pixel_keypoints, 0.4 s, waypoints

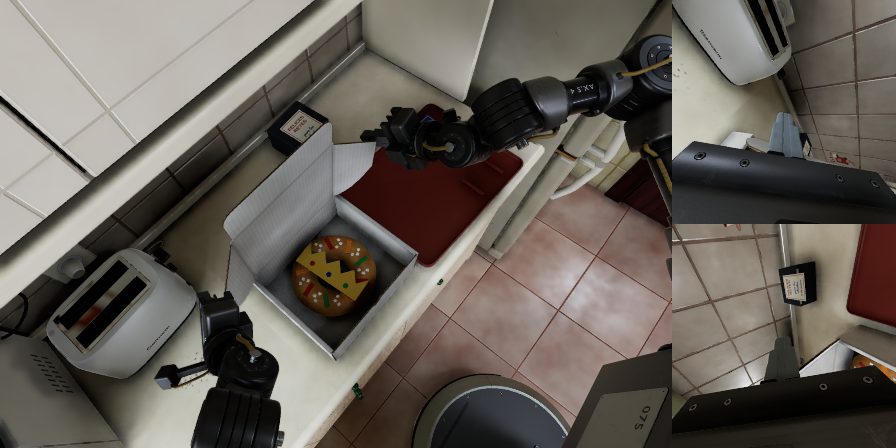R 63 -169 810, -69 -20 70, 48 60 64, 0. L -220 127 692, -50 -37 78, 6 -92 -40, 0. Base. Camera 908, -8 -43 -90

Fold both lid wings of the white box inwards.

R583395482 L409665502386595503386610503 B500500500
